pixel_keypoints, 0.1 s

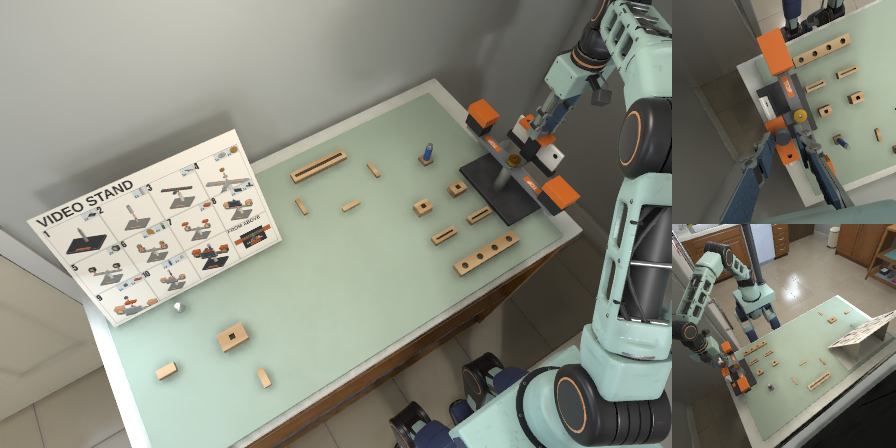R 456 -214 964, -3 48 88, -92 32 -21, 35. Base. Camera 987, 0 -47 -88

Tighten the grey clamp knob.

R732292500713344503698363496 B500500500
